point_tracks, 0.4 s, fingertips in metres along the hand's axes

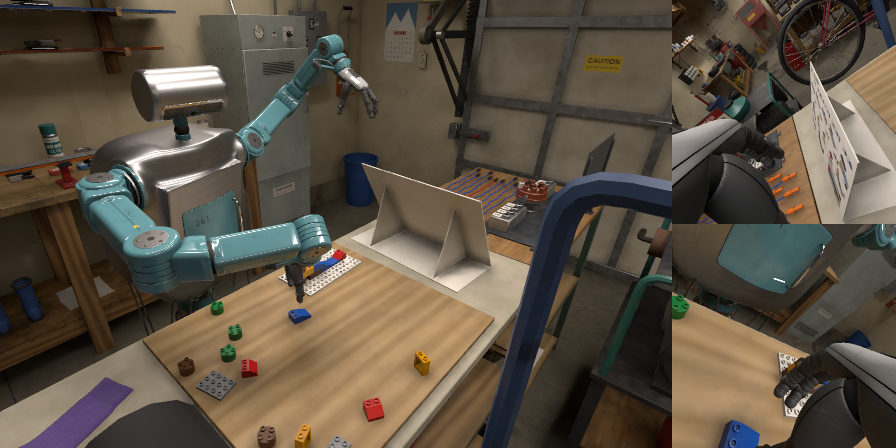R -93 155 929, -1 89 45, -29 -44 85, 50, tips 15 14 125, 24 79 125, 6 79 125. L 65 -366 1283, 0 89 45, -88 -21 42, 96, tips 15 12 123, 21 -106 124, 4 -106 125. Base. Camera 657, 1 -89 -45
0: (293.8, 244.2, 0.875)
1: (299.0, 296.7, 0.899)
2: (292.9, 279.6, 0.959)
3 thumb: (0.015, 0.014, 0.125)
4 index: (0.024, 0.079, 0.125)
5 middle: (0.006, 0.079, 0.125)
10: (355.7, 72.9, 1.230)
11: (339.2, 110.2, 1.308)
12: (371.0, 113.4, 1.259)
13 thumb: (0.015, 0.012, 0.123)
14 index: (0.021, -0.106, 0.124)
15 middle: (0.004, -0.106, 0.125)
base: (0.000, 0.000, 0.000)

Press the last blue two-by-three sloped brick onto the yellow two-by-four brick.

0: (293.8, 246.6, 0.878)
1: (302.8, 297.7, 0.907)
2: (289.3, 282.9, 0.958)
3 thumb: (0.015, 0.015, 0.125)
4 index: (0.024, 0.078, 0.125)
5 middle: (0.006, 0.078, 0.125)
10: (355.8, 73.0, 1.230)
11: (339.3, 110.2, 1.308)
12: (371.1, 113.5, 1.259)
